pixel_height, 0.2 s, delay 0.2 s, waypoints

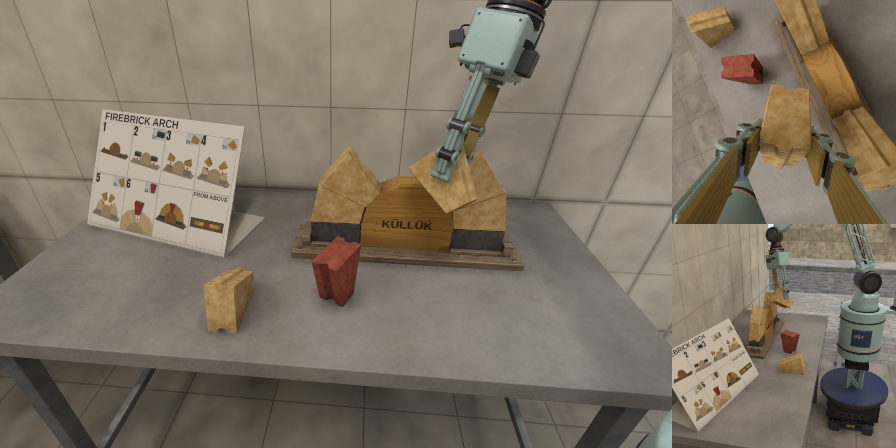R 211 260 618, -27 95 -16, 59 30 75, 54. Camera 514, 0 53 85, 100 0 0

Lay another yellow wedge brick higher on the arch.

R431146279512484509487
